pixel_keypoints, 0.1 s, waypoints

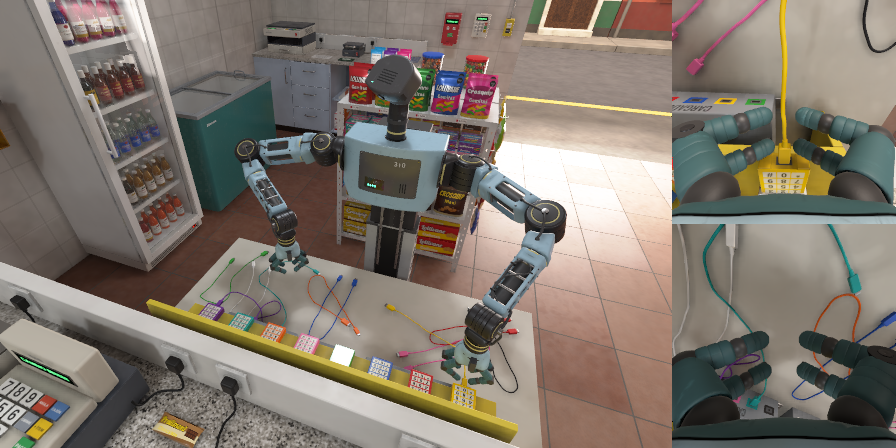R -168 167 1295, 0 80 60, 96 -16 21, 25, tips 19 -21 109, 19 21 109, -19 21 109, -19 -21 109. L 344 413 964, -3 83 55, 94 20 -26, 18, tips 19 17 109, 19 -17 109, -19 -17 109, -19 17 109. Base. Camera 1013, 0 -80 -61

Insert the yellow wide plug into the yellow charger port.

R450529499447569500459565500t500500500i500500500m500500500r500500500 L636681498635728496617721498t500501500i500498500m500498500r500502500 B500500500
